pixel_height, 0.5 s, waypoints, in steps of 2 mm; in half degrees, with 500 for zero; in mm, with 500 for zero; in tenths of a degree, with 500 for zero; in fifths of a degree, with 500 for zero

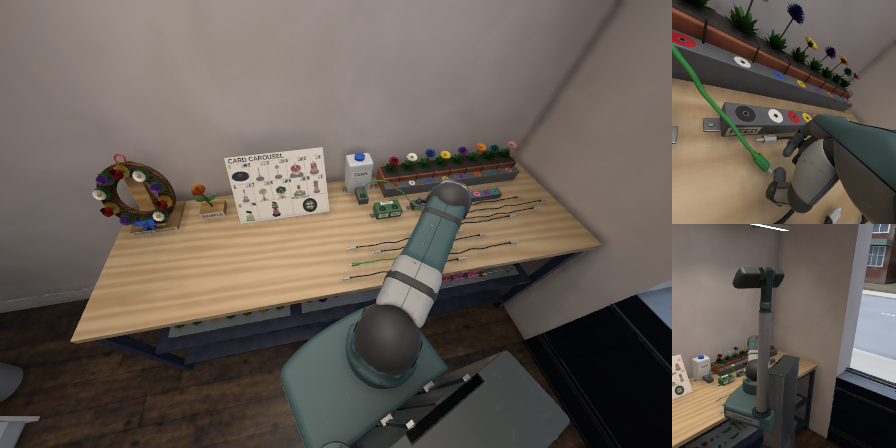R 450 869 743, -7 100 5, 61 0 79, 10, tips 17 29 107, 18 65 108, 6 43 74. Base. Head -30 52. Camera 901, 0 78 62, 100 0 0

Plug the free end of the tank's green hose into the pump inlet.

R425216003497489495501t500500500i500500500m499500500 B500500500 E501500
